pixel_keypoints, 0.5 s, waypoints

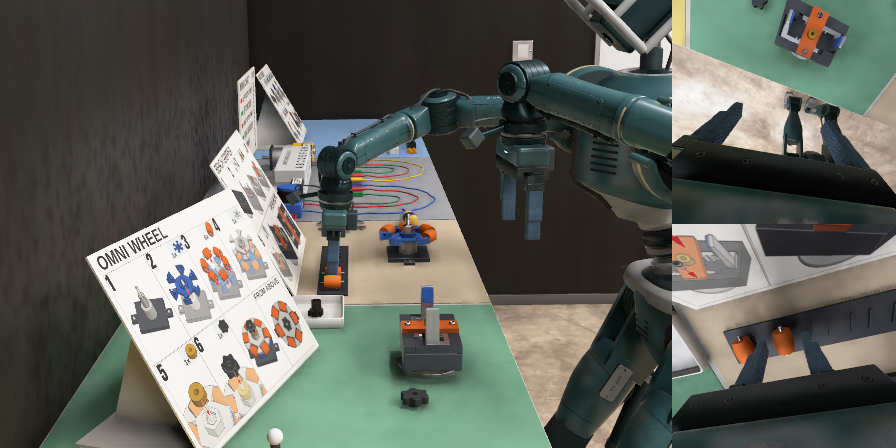R -6 82 1960, -3 97 25, 3 -25 97, 46. L 276 -4 1468, 2 97 25, -12 -25 96, 110. Base. Camera 1454, -2 -97 -25

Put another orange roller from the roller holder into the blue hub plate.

R498481502496572509497564495 L684377500669479500695511500 B500500500
